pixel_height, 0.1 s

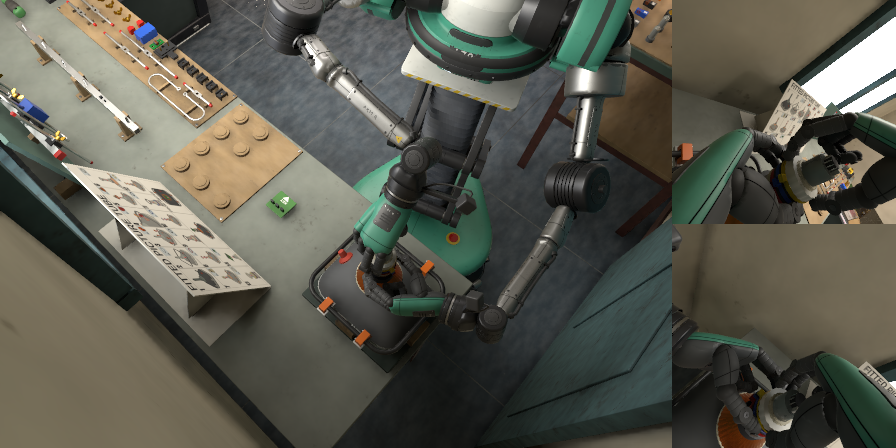R 83 890 374, -1 100 0, -60 -1 -80, 45, tips 11 14 125, 25 74 126, 7 75 127, -10 40 66, -22 39 60. L 88 918 371, -45 9 89, 87 -18 46, 44, tips 15 -18 124, 24 -77 126, 6 -77 125, -10 -43 56, -24 -42 51. Base. Camera 1152, 0 90 44, 100 0 0

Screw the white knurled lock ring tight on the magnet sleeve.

R382255262500516500484t505521496i498490498m499490496r500500498l501500498 L383262235500499499485t507469491i499517497m499519494r499501500l501500501 B500500500
